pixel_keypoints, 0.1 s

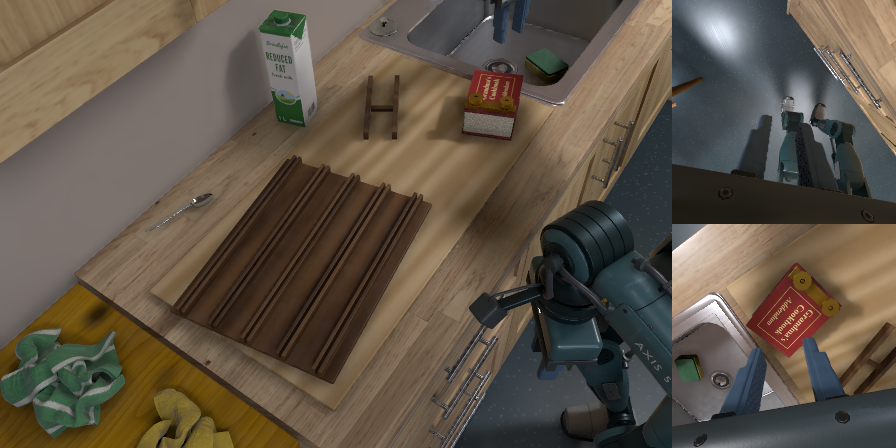R 306 -343 1142, 8 65 76, -80 50 -34, 36. L 237 151 732, 7 64 76, 1 -76 64, 24. Base. Camera 878, -8 -64 -76

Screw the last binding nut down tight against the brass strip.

done
